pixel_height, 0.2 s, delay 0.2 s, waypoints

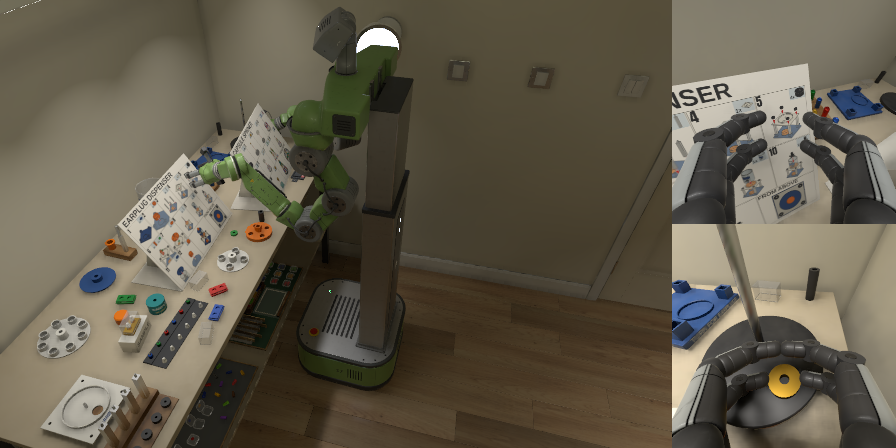R -423 1115 2008, -88 47 8, 9 0 100, 0, tips 18 -9 130, 18 4 130, -18 24 130, -18 -24 130. L -511 922 1384, -72 45 52, 58 0 81, 40, tips 18 28 147, 18 -28 147, -18 -28 147, -18 28 147. Base. Camera 1150, -1 64 77, 100 1 0

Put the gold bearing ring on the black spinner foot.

R251132051500499500501t500502499i500498498m500497499r500502499 L196174228500500499500t500500500i500499500m500499500r500501500 B499500500
